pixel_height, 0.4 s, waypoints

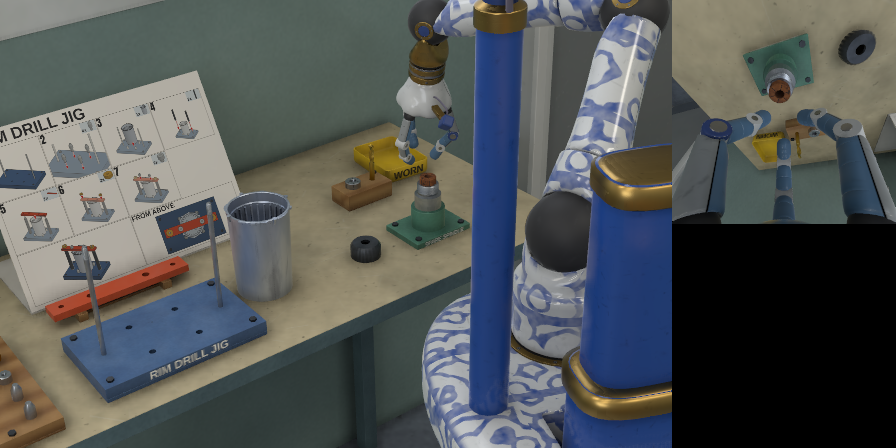R 107 833 1704, -7 98 18, -98 -10 17, 36, tips 0 -26 147, 23 13 147, -22 13 146. Base. Camera 982, -2 50 87, 100 5 0

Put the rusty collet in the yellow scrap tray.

R426164129479500491499t500501500i499500500m500500500 B500500500
